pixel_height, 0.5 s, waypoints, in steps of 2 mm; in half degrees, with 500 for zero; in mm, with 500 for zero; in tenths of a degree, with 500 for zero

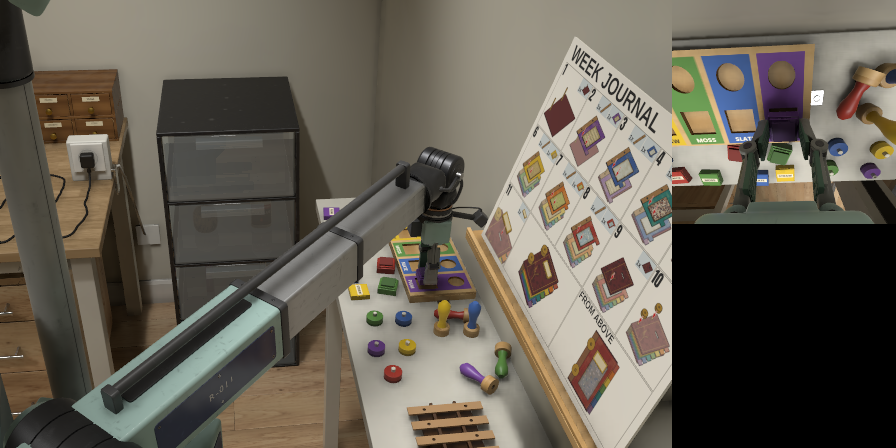R 206 887 1245, -1 100 0, 14 0 -99, 37. Base. Camera 1788, 1 53 85, 100 -3 0

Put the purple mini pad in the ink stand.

R426276442500500500492 B500500500
